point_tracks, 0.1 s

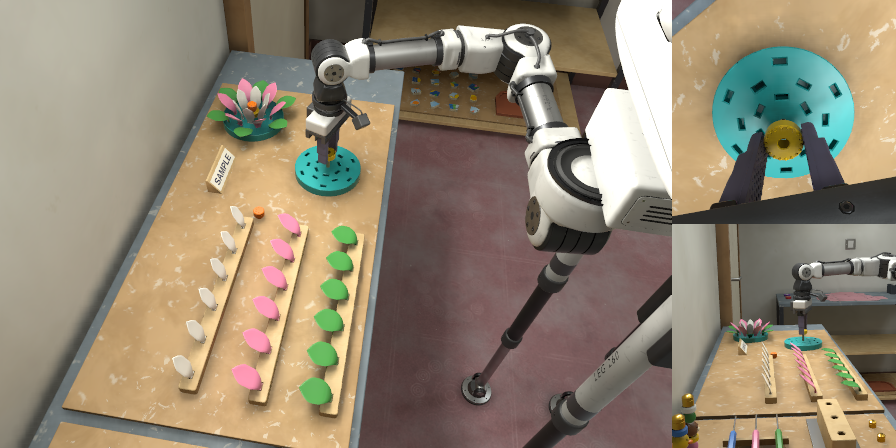R -18 -156 1142, -4 64 77, -48 66 -58, 32. Base. Camera 1652, 4 -64 -77
0: (328.3, 106.8, 1.050)
1: (332.7, 144.6, 1.157)
2: (320.9, 158.5, 1.127)
base: (0.000, 0.000, 0.000)

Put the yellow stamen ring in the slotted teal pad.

0: (328.2, 108.8, 1.054)
1: (332.1, 146.9, 1.160)
2: (321.4, 159.5, 1.133)
